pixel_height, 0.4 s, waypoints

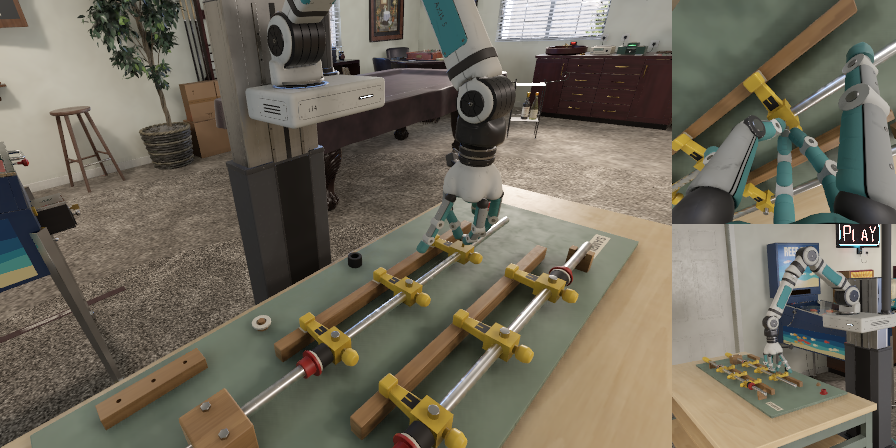R 229 363 612, -1 100 3, 67 3 -74, 8, tips 0 -11 147, 100 -32 140, 8 10 147, -6 10 146, -95 -30 143. Base. Camera 452, -3 47 88, 100 6 0

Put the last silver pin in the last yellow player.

R463236084500500500492t500511494i501500499m492489493r506494496l495499496 B500500500
